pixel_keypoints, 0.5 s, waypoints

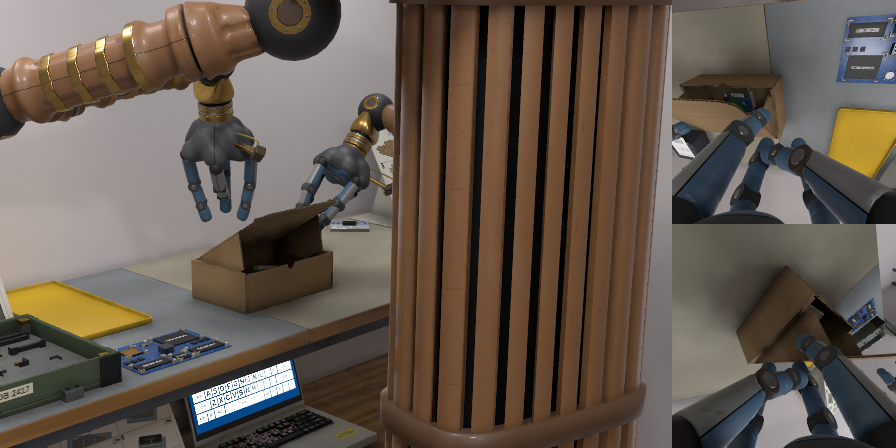R -50 -6 2156, -49 84 -25, -56 -52 -64, 0, tips 0 26 161, 29 7 189, -1 30 188, -32 3 190. L -203 -28 1858, 2 87 48, 0 48 -87, 0, tips 0 -25 162, 31 -5 189, -1 -33 189, -32 -4 190. Base. Camera 1412, 1 -97 -23

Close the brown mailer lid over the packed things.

R503424499478499500473491500t500500499i504500501m503491498r500500500 L426347513445444495440443495t500497498i501500501m500498501r500500500 B500500500
